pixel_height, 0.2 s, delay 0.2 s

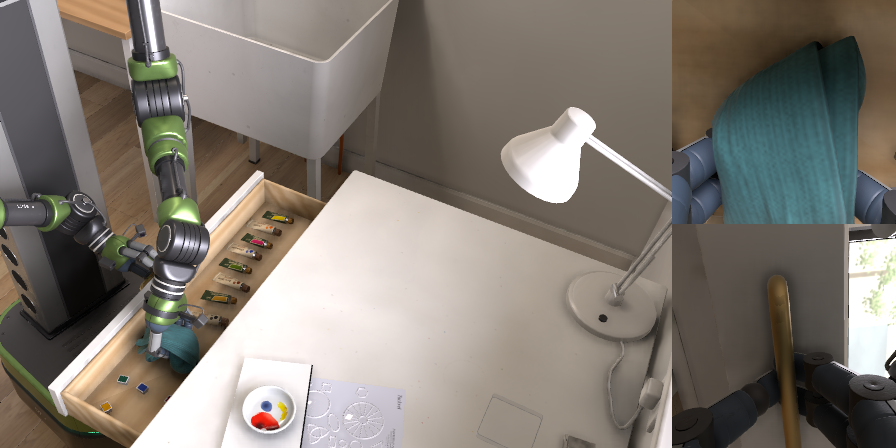R -314 1157 1016, 88 -4 -47, -4 -100 2, 0, tips 0 -3 144, 12 2 145, -12 2 146. L -263 1159 830, -1 100 0, -46 0 -89, 22, tips 0 20 145, 12 -18 146, -12 -19 146. Base. Camera 1191, 3 70 71, 100 -5 0

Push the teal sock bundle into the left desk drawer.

R159271033500500500500t500514493i500485492m500481489 L172348019500500500499t500499499i500501499m500501499 B500500500
